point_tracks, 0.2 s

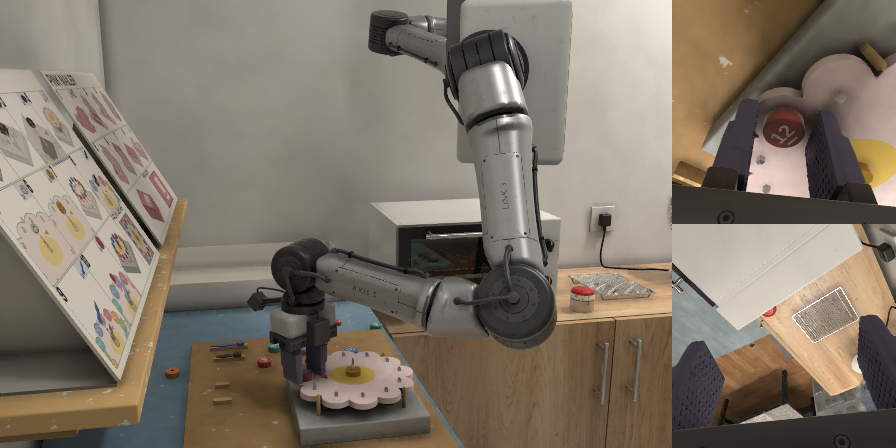R 451 -355 1863, 1 98 21, 27 -21 94, 94. L -50 231 1071, 1 98 22, 75 -15 64, 36. Base. Camera 542, -1 -98 -21
0: (499.8, 50.1, 1.838)
1: (497.1, 95.4, 1.810)
2: (498.7, 94.2, 1.917)
10: (301.7, 296.4, 1.045)
11: (317.0, 363.2, 1.089)
12: (289.5, 373.4, 1.053)
base: (0.000, 0.000, 0.000)

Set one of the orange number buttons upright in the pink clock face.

0: (499.8, 50.1, 1.838)
1: (497.1, 95.4, 1.809)
2: (498.7, 94.3, 1.917)
10: (297.4, 291.1, 1.048)
11: (313.0, 358.0, 1.091)
12: (284.9, 367.8, 1.056)
